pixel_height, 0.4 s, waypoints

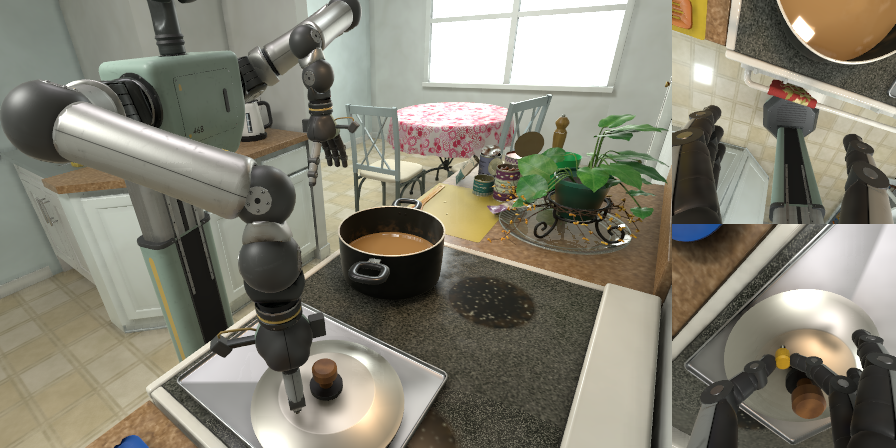R -94 481 396, 1 100 0, -27 0 96, 12, tips 0 -17 145, 23 78 145, 0 13 146, -23 78 145. L -49 331 966, 0 100 0, -42 0 -91, 126, tips 0 76 145, 23 -74 147, 0 -74 147, -23 -74 147. Base. Camera 550, -3 45 89, 100 6 0

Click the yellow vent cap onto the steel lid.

R294397057500500500488t500513495i500500500m500481492r500501500 L325169219500500500500 B500500500
